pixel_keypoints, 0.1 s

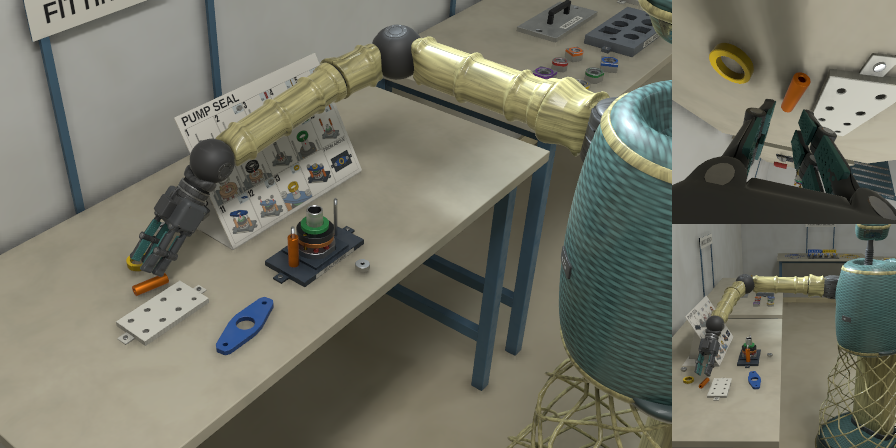R -366 70 1693, -55 83 11, 60 48 -64, 34. Base. Camera 1112, 0 -81 -58

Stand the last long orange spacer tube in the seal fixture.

R348479503309543502321563501 B500500500
